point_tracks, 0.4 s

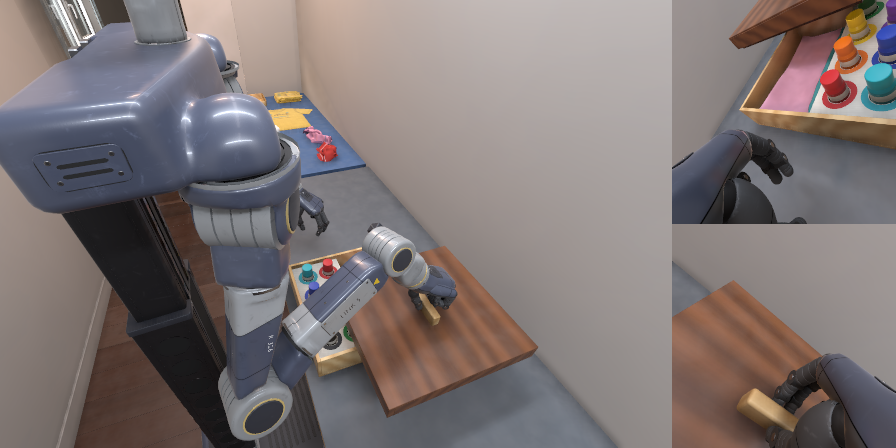R 196 174 683, 3 79 61, 94 -23 25, 12, tips 16 33 124, 25 60 125, 7 60 125, -11 43 56, -22 42 51. L -82 16 1022, 1 78 63, -94 -22 28, 42, tips 15 -18 124, 23 -75 125, 6 -75 125, -10 -40 66, -21 -39 59. Base. Camera 750, -1 -78 -63
0: (432.9, 263.3, 0.610)
1: (418.0, 304.5, 0.679)
2: (430.5, 300.2, 0.687)
3: (0.016, 0.033, 0.124)
4: (0.025, 0.060, 0.125)
5: (0.007, 0.060, 0.125)
6: (-0.011, 0.043, 0.056)
7: (-0.022, 0.042, 0.051)
10: (307.7, 197.6, 0.946)
11: (301.4, 226.0, 1.030)
12: (318.6, 230.1, 1.013)
13: (0.015, -0.018, 0.124)
14: (0.023, -0.075, 0.125)
15: (0.006, -0.075, 0.125)
16: (-0.010, -0.040, 0.066)
17: (-0.021, -0.039, 0.059)
base: (0.000, 0.000, 0.000)

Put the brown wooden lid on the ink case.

0: (403.9, 245.6, 0.648)
1: (394.4, 285.6, 0.719)
2: (402.0, 283.2, 0.724)
3: (0.020, 0.067, 0.107)
4: (0.021, 0.040, 0.117)
5: (0.005, 0.042, 0.115)
6: (-0.011, 0.043, 0.055)
10: (307.6, 197.5, 0.947)
11: (301.4, 225.9, 1.031)
12: (318.5, 230.1, 1.013)
17: (-0.021, -0.039, 0.060)
